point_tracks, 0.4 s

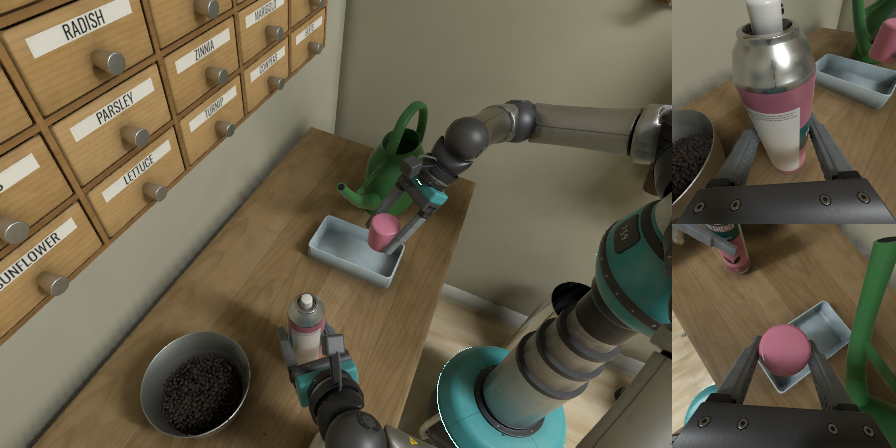R 84 21 762, -56 70 44, -44 -70 56, 56. L -53 170 656, -33 -34 88, 94 -21 27, 56. Camera 691, 8 -66 -75
0: (422.0, 186.8, 0.709)
1: (390.3, 249.1, 0.741)
2: (370.1, 220.0, 0.783)
10: (324.9, 378.4, 0.551)
11: (324.3, 321.7, 0.667)
12: (278.7, 335.0, 0.646)

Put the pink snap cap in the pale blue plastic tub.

0: (415.8, 194.2, 0.735)
1: (382.6, 251.2, 0.770)
2: (367.2, 226.1, 0.808)
10: (323.7, 381.7, 0.559)
11: (320.4, 326.1, 0.674)
12: (281.2, 337.7, 0.655)
